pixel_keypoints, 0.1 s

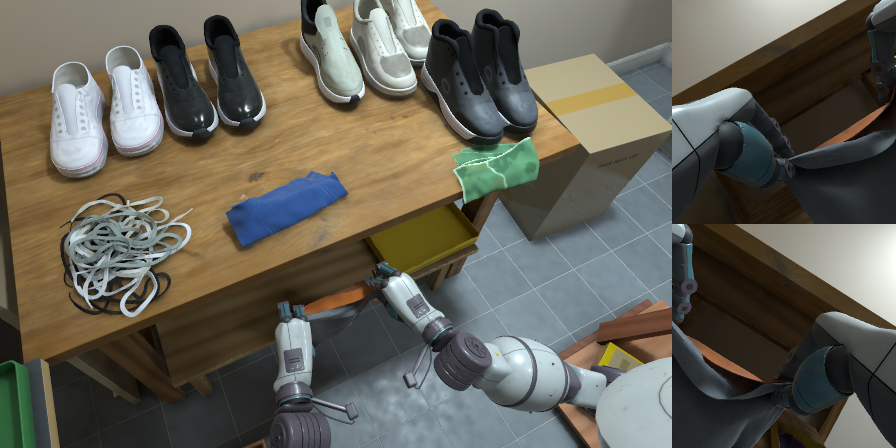R 86 133 1014, -42 -15 89, -35 -88 -31, 0, tips 22 46 155, 31 64 155, 6 62 153. L -89 200 965, -16 -23 96, 12 96 25, 0, tips 22 -50 154, 30 -70 155, 6 -66 155. Base. Camera 1495, 1 -56 -83

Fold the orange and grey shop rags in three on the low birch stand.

R559610532532592528528578526t501523492i498485494m501497498 L457677535453640530452628529t502481493i499513496m501506497 B500500500
